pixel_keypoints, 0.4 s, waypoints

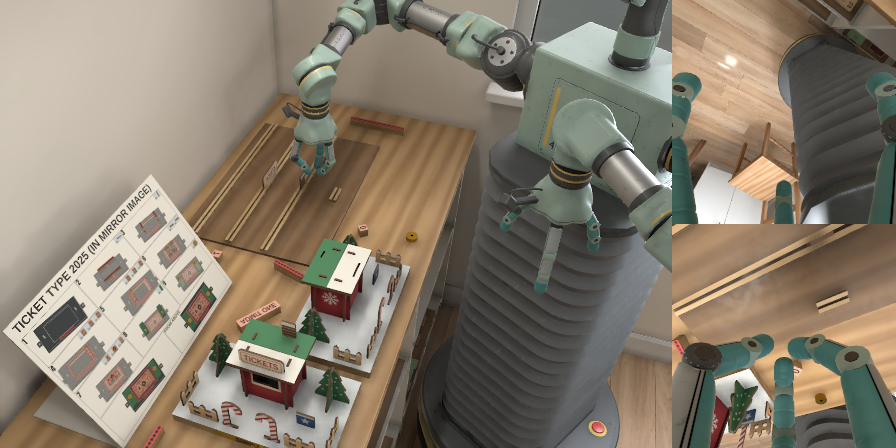R -46 -131 1497, -1 74 67, 96 -19 22, 13, tips 0 -19 145, 11 6 145, -11 6 145. L 344 43 1053, 0 74 67, -65 -51 56, 142, tips 0 82 147, 71 -41 147, -71 -41 147. Base. Camera 1053, 0 -74 -67

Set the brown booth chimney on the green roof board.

R467342553461402555476405546t500500501i505502502m495503502 L725453500 B500500500
